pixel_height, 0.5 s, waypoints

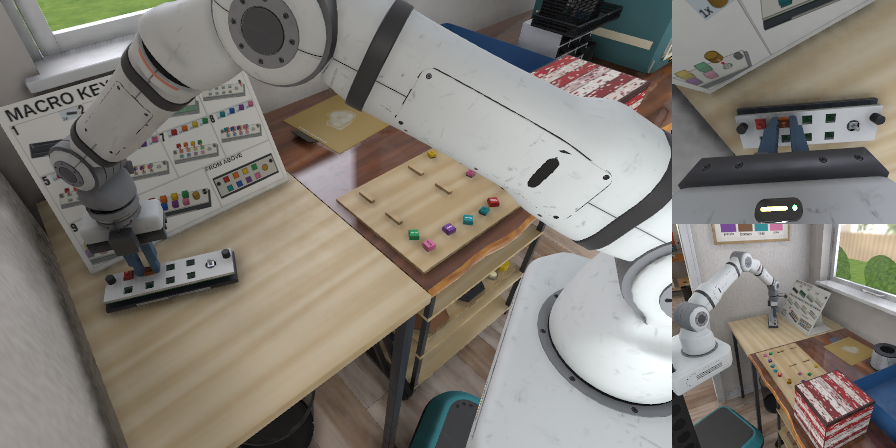R -340 538 462, -1 100 0, 96 1 28, 15. Base. Camera 577, -3 70 72, 100 4 0

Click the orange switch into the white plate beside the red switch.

R146264042500500500515 B500500500
